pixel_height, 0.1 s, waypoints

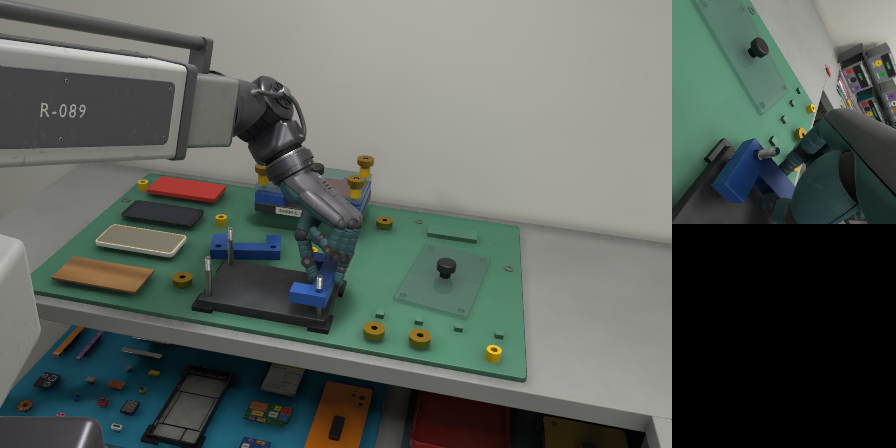R 13 477 749, -8 95 -31, 97 1 -23, 1, tips 16 32 122, 16 64 123, 7 33 70, -8 29 64, -17 31 56. Base. Camera 536, 3 47 88, 100 -5 0

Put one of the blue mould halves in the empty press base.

R325278051500500500499t502514495i502487497m500500500r500500499l501500502
